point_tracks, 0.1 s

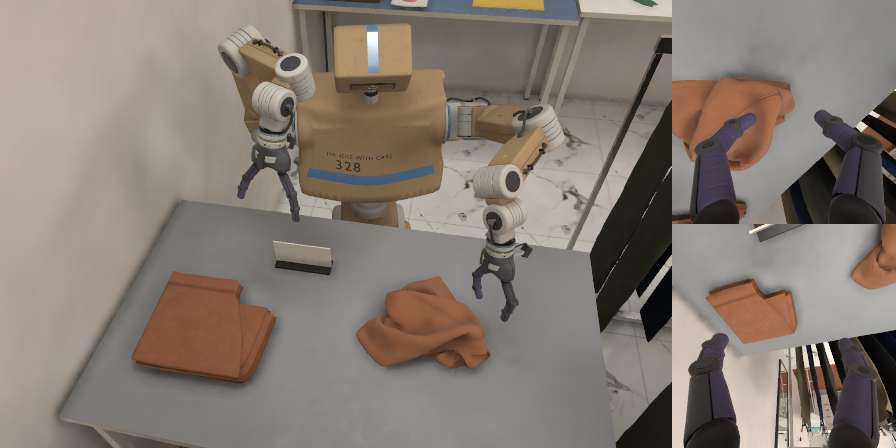R -150 -44 1160, -12 84 53, 86 35 -36, 126, tips 0 -74 146, 0 74 147. L 353 182 1192, 4 85 53, 44 46 -77, 68, tips 0 44 146, 0 -41 147. Base. Camera 1177, -4 -67 -74
0: (270.2, 153.8, 1.096)
1: (240.9, 192.1, 1.186)
2: (294.7, 214.6, 1.133)
3: (0.000, -0.074, 0.146)
4: (0.000, 0.074, 0.147)
10: (496.8, 260.2, 1.129)
11: (503.6, 314.5, 1.158)
12: (477.8, 291.9, 1.226)
13: (0.000, 0.044, 0.146)
14: (0.000, -0.041, 0.147)
base: (0.000, 0.000, 0.000)

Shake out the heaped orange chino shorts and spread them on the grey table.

10: (494.1, 261.2, 1.131)
11: (505.8, 315.2, 1.160)
12: (472.2, 293.2, 1.229)
13: (0.000, 0.047, 0.146)
14: (0.000, -0.047, 0.147)
